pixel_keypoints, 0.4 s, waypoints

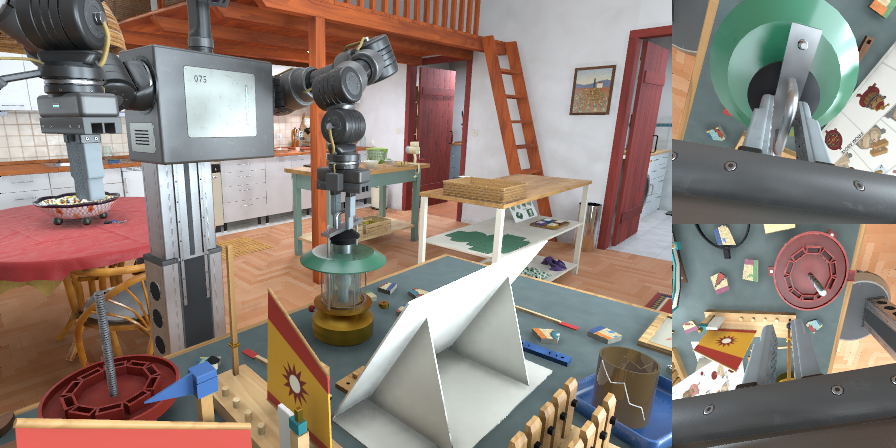R -325 -45 553, 1 97 24, -83 -13 54, 15. L 15 -3 932, 0 97 24, 84 13 -53, 21. Base. Camera 490, 0 -97 -24

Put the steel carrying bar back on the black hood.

R241307499 L506418500517501496495496505 B500500500
